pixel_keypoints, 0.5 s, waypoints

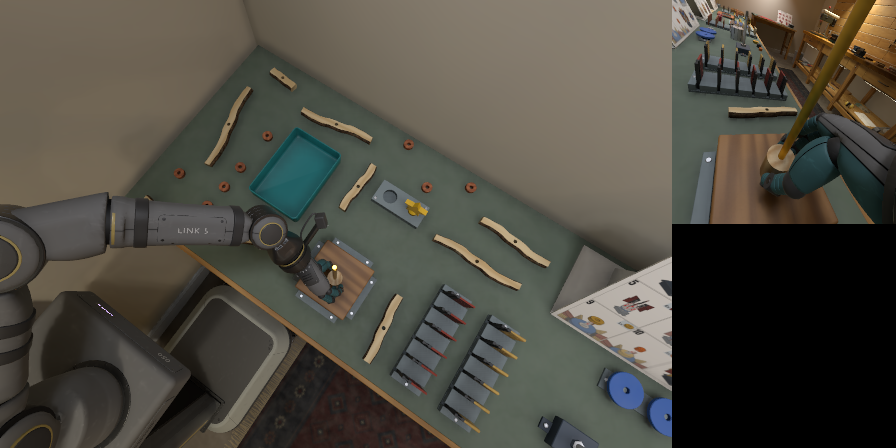R -3 116 658, 41 9 91, 29 93 -22, 30, tips 14 18 104, 18 61 106, 2 60 105. Base. Camera 729, 0 -23 -97

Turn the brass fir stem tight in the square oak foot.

R496617484484577493512580507t499495500i500505500m501506500 B500500500
